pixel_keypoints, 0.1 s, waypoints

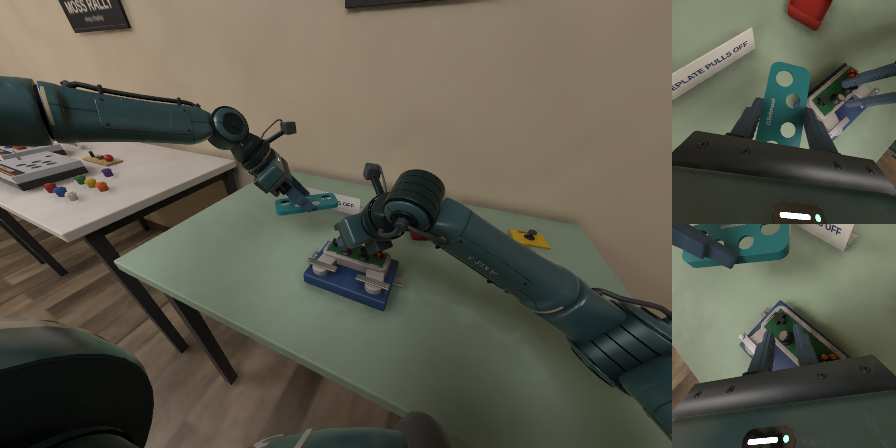R 28 32 467, -33 29 90, 88 -26 41, 27. L -70 -58 523, 61 54 59, 27 56 -78, 56. Base. Head 18 35. Camera 390, 0 -81 -58

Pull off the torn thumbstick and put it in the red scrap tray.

R538501523501529518520519518 L429408502471472507467452494 B500500500 E500497
